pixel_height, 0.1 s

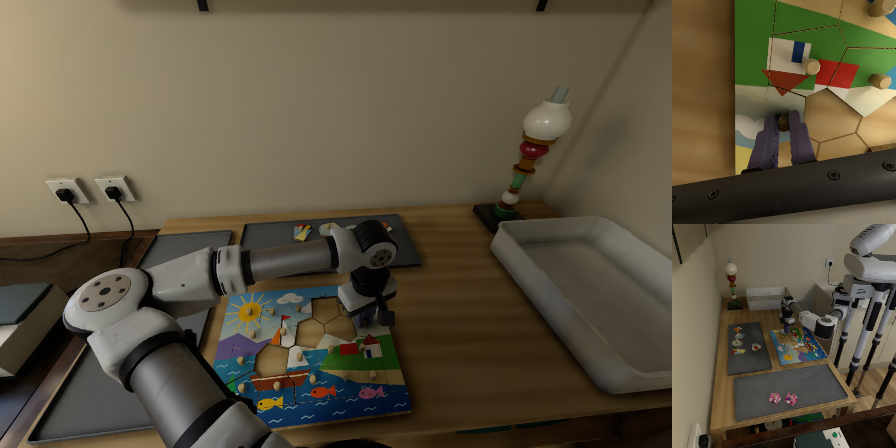R 62 530 329, 0 100 -1, -89 0 -46, 13. Base. Camera 560, 0 62 78, 100 0 0

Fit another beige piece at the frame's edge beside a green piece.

R363318031500500500514 B500500500
